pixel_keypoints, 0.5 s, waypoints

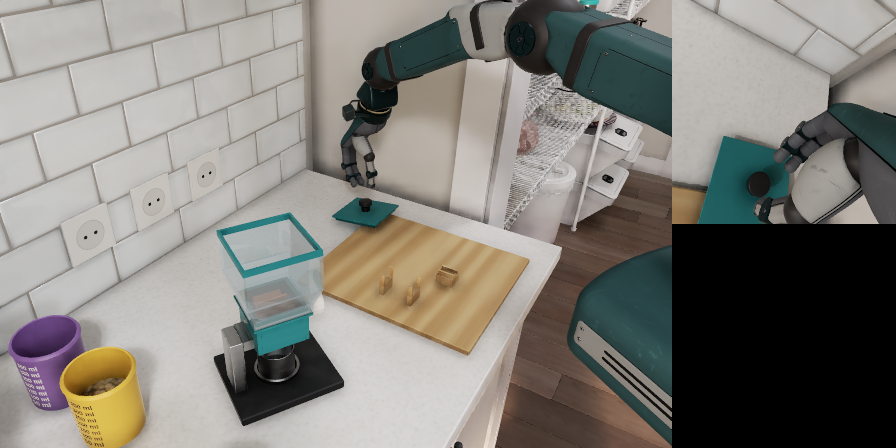R 55 -89 1155, 19 96 23, -50 -11 86, 39, tips 15 20 124, 21 74 125, 4 74 125. Base. Camera 613, 0 -85 -52

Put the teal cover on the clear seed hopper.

R517379514535466516520464511t500500500i500500500m500500500 B500500500
